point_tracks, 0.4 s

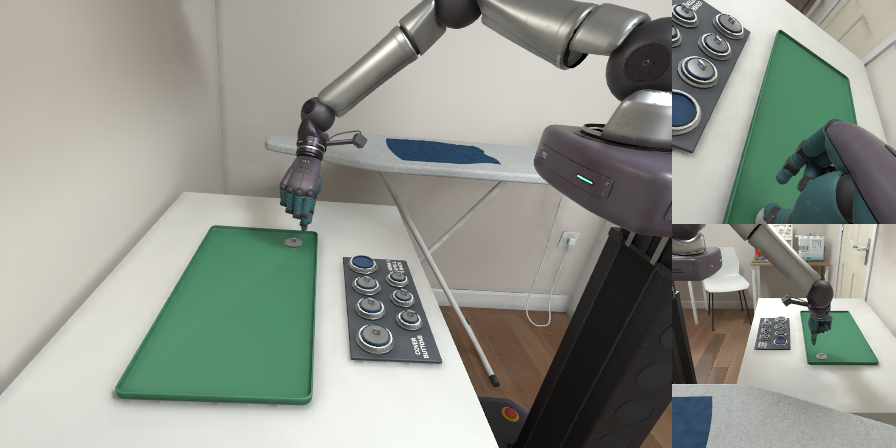R -64 -5 824, -8 90 43, -20 41 -89, 10, tips 15 29 124, 15 64 125, 6 44 74, -10 40 66, -21 39 60. Camera 433, 8 -89 -44
0: (308.3, 167.4, 0.772)
1: (307.4, 218.0, 0.837)
2: (303.7, 223.6, 0.811)
3: (0.015, 0.029, 0.124)
4: (0.015, 0.064, 0.125)
5: (0.006, 0.044, 0.074)
6: (-0.010, 0.040, 0.066)
7: (-0.021, 0.039, 0.060)

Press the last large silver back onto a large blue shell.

0: (294.9, 171.7, 0.793)
1: (294.5, 220.3, 0.859)
2: (291.2, 226.1, 0.833)
